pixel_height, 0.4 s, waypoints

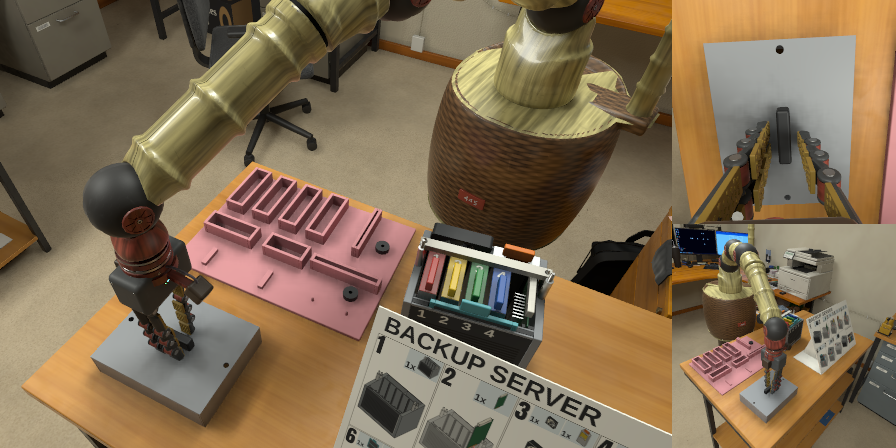R -225 665 402, 0 100 0, 44 0 90, 30. Camera 737, 1 72 69, 100 -2 0

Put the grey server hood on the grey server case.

R176334071500499500470
